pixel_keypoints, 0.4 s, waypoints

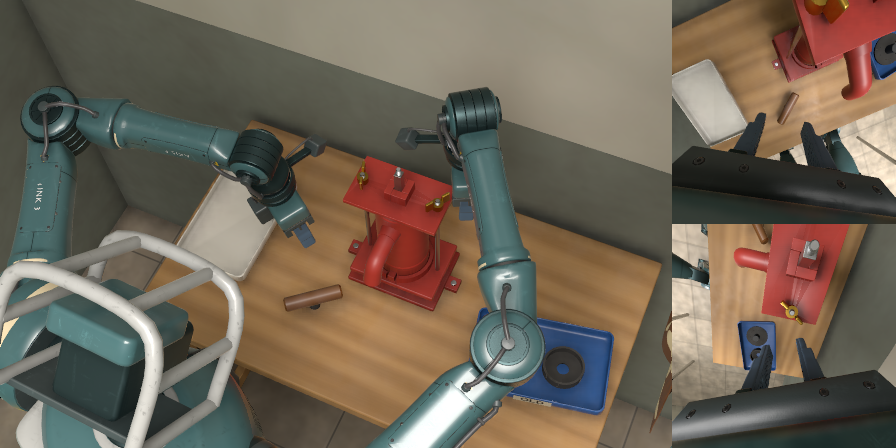R 188 -34 1438, 8 51 86, 1 -86 51, 34. L -58 3 1531, 24 45 86, 47 72 -51, 50. Base. Camera 1532, -9 -50 -86

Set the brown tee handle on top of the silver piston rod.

R601387522 L442516550476588546463536545 B500500500
